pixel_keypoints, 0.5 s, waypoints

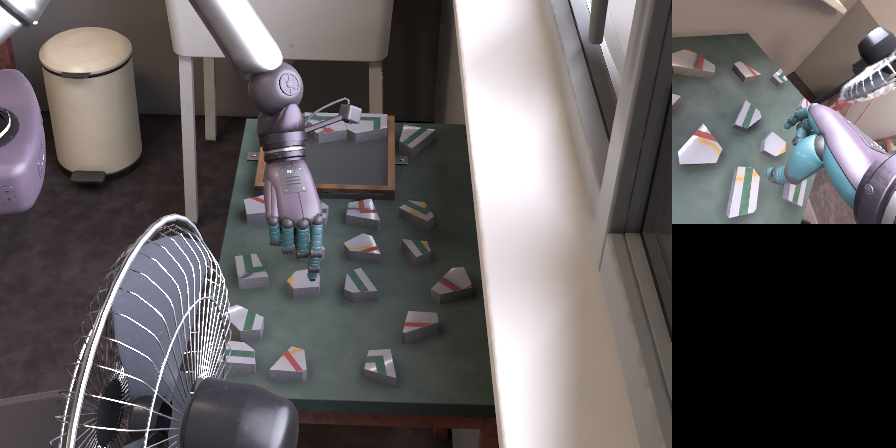R -43 42 1595, 0 81 59, 23 58 -78, 48, tips 15 3 124, 15 90 125, 6 43 74, -10 40 66, -22 39 60. Base. Camera 1052, 1 -80 -60

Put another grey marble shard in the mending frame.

R467453496464535497472579496t500500500i500500500m500500500l500500500 B500500500
